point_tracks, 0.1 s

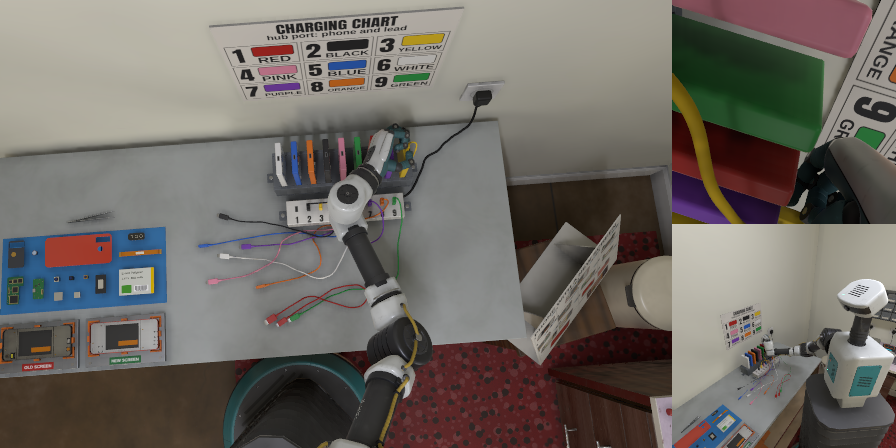R 171 -174 1142, 90 -15 40, -19 -98 7, 7, tips 17 31 106, 18 63 108, 7 43 73, -10 41 63, -22 40 57. Base. Camera 2091, -1 -17 -99
0: (364.4, 149.9, 1.094)
1: (413.0, 150.9, 1.141)
2: (410.5, 139.1, 1.143)
3: (0.017, 0.031, 0.106)
4: (0.018, 0.063, 0.108)
5: (0.007, 0.043, 0.073)
6: (-0.010, 0.041, 0.063)
7: (-0.022, 0.040, 0.057)
base: (0.000, 0.000, 0.000)

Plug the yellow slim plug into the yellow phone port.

0: (364.2, 150.1, 1.095)
1: (413.0, 151.8, 1.142)
2: (410.2, 138.5, 1.144)
3: (0.018, 0.028, 0.107)
4: (0.018, 0.065, 0.108)
5: (0.007, 0.043, 0.074)
6: (-0.010, 0.041, 0.064)
7: (-0.021, 0.040, 0.058)
